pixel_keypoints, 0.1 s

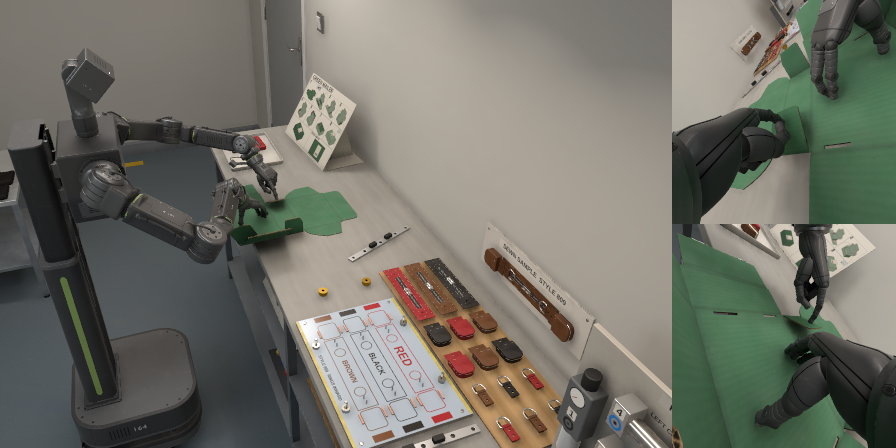R -301 -13 2033, 0 83 56, 57 -47 68, 81, tips 14 -7 103, 18 90 104, 3 90 105, -10 90 103, -24 88 86. L -254 -113 2151, 8 86 50, -80 -24 55, 0, tips 28 -66 79, 24 -94 101, 4 -34 54, -9 -31 49, -19 -31 46. Base. Camera 1947, 1 -83 -55

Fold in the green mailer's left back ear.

R412451502405504501424485501t500500500i500500500m500499501r500500500l500500500 L420395507423437506427439507t500500500i500501501m500500501r500500501l501500500 B500500500
